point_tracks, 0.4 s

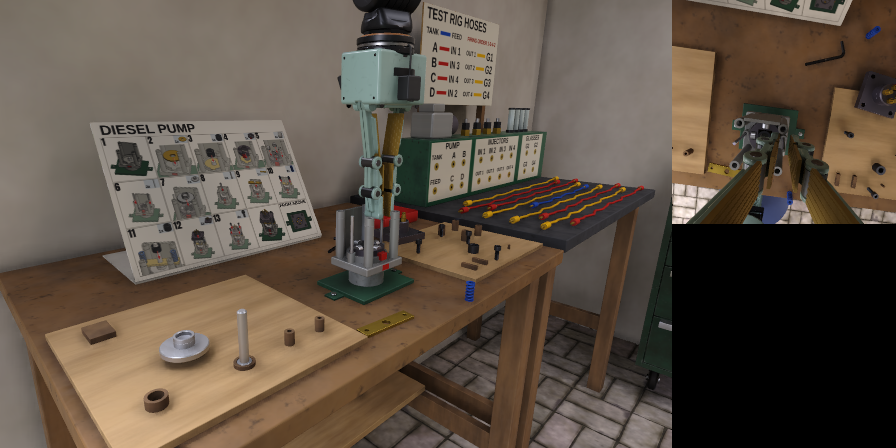R 75 -35 728, -1 97 26, 72 -18 67, 16. Camera 283, 1 -97 -26
0: (381.2, 130.9, 0.697)
1: (371.8, 203.9, 0.716)
2: (385.4, 200.9, 0.740)

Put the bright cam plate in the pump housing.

0: (372.4, 110.5, 0.670)
1: (359.7, 188.0, 0.680)
2: (379.7, 183.3, 0.724)
